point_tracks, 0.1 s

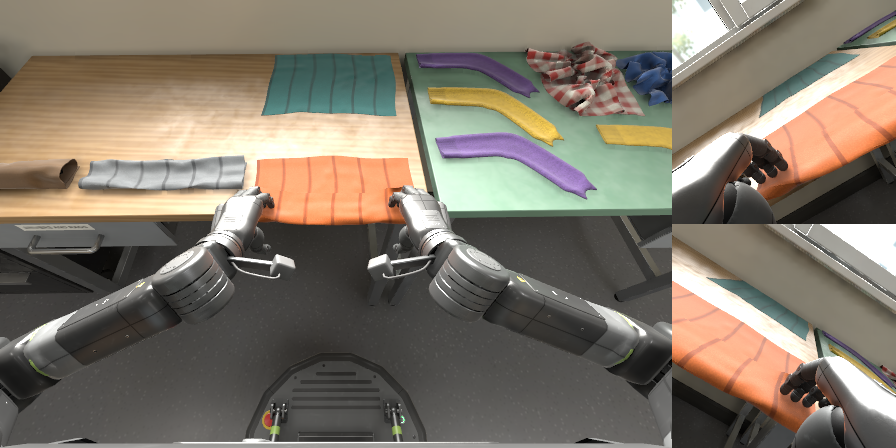R 115 1 567, -14 17 97, -1 -98 17, 70, tips 15 4 124, 21 89 125, 4 89 125, -13 90 121, -28 92 108. L -132 3 566, 13 17 98, 2 98 -18, 70, tips 14 -5 124, 21 -89 125, 4 -90 125, -13 -90 122, -27 -88 110. Base. Head 0 52. Camera 1271, 0 -51 -86
0: (422.8, 210.2, 0.450)
1: (396.7, 247.5, 0.559)
2: (394.7, 200.7, 0.575)
3: (0.015, 0.004, 0.124)
4: (0.021, 0.089, 0.125)
5: (0.004, 0.089, 0.125)
6: (-0.013, 0.090, 0.121)
7: (-0.028, 0.092, 0.108)
10: (237.5, 211.5, 0.449)
11: (265.1, 248.4, 0.558)
12: (266.2, 201.8, 0.574)
13: (0.014, -0.005, 0.124)
14: (0.021, -0.089, 0.125)
15: (0.004, -0.090, 0.125)
16: (-0.013, -0.090, 0.122)
17: (-0.027, -0.088, 0.110)
base: (0.000, 0.000, 0.000)
head: (0.000, 0.907)

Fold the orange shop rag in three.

0: (422.1, 214.4, 0.453)
1: (395.9, 245.6, 0.566)
2: (394.5, 202.7, 0.576)
3: (0.015, 0.008, 0.124)
4: (0.021, 0.086, 0.125)
5: (0.004, 0.087, 0.126)
6: (-0.013, 0.085, 0.121)
7: (-0.028, 0.088, 0.109)
10: (237.7, 215.7, 0.451)
11: (265.6, 246.8, 0.564)
12: (266.4, 202.6, 0.574)
13: (0.015, -0.008, 0.124)
14: (0.021, -0.087, 0.125)
15: (0.004, -0.089, 0.125)
16: (-0.013, -0.086, 0.122)
17: (-0.027, -0.086, 0.110)
head: (-0.002, 0.906)
